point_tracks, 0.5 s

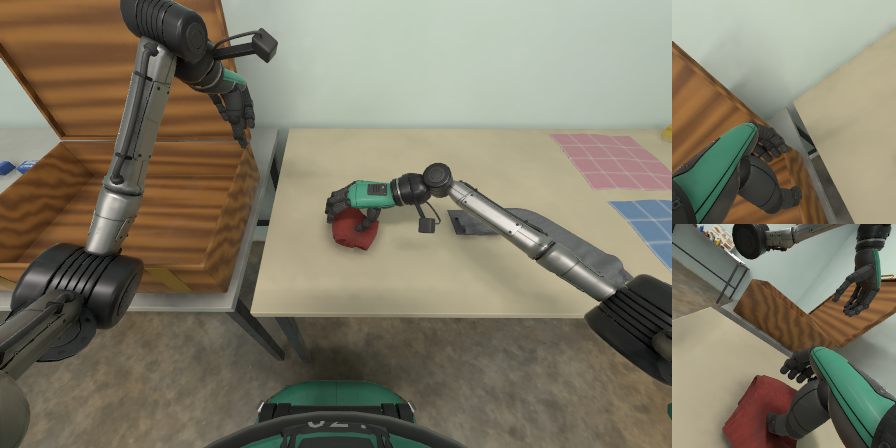R 23 -3 588, -40 53 75, -91 -34 -25, 58, tips 14 12 124, 21 84 126, 4 84 125, -12 85 122, -27 86 109. L -181 -186 495, -1 61 79, 6 79 -61, 51, tips 15 -14 124, 21 -79 125, 4 -80 125, -12 -80 121, -27 -82 109. Base. Head 0 45. Camera 1285, 0 -61 -79
0: (370.5, 189.9, 0.498)
1: (359.2, 227.1, 0.597)
2: (329.8, 216.1, 0.578)
3: (0.014, 0.012, 0.124)
4: (0.021, 0.084, 0.126)
5: (0.004, 0.084, 0.125)
6: (-0.012, 0.085, 0.122)
7: (-0.027, 0.086, 0.109)
10: (223.3, 62.6, 0.401)
11: (241.4, 140.4, 0.474)
12: (247.1, 120.6, 0.517)
13: (0.015, -0.014, 0.124)
14: (0.021, -0.079, 0.125)
15: (0.004, -0.080, 0.125)
16: (-0.012, -0.080, 0.121)
17: (-0.027, -0.082, 0.109)
base: (0.000, 0.000, 0.000)
head: (0.001, 0.786)

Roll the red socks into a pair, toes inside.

0: (370.3, 189.4, 0.498)
1: (360.0, 227.1, 0.598)
2: (328.5, 215.2, 0.577)
3: (0.015, 0.007, 0.125)
6: (-0.013, 0.084, 0.122)
10: (223.5, 62.7, 0.402)
11: (241.5, 140.4, 0.475)
12: (247.2, 120.6, 0.518)
14: (0.021, -0.080, 0.125)
15: (0.004, -0.081, 0.125)
16: (-0.013, -0.080, 0.121)
